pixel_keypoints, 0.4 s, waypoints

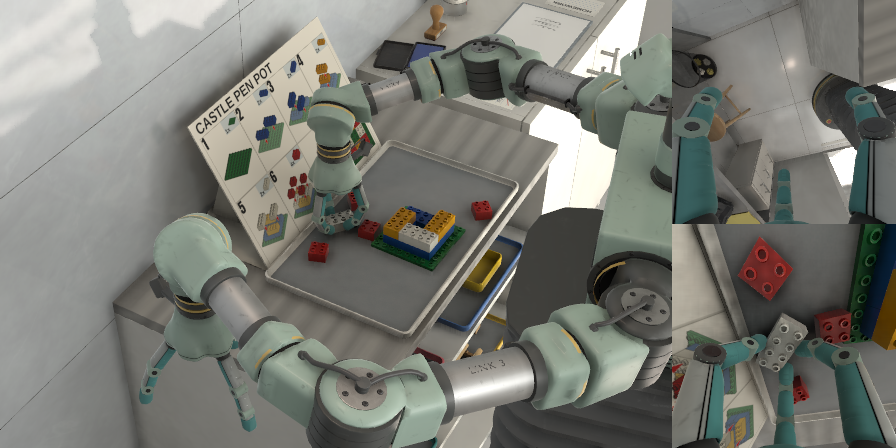R 1 -4 2062, 3 79 61, 37 56 -74, 32, tips 0 -30 146, 16 12 144, -17 13 144. L -165 210 1462, 1 76 65, 31 -62 72, 142, tips 0 82 147, 71 -41 147, -71 -41 147. Base. Camera 2171, 0 -76 -65

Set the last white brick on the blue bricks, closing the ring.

R500403494497476491505491497t500513496i491492496m507493496 L366641500 B500500500
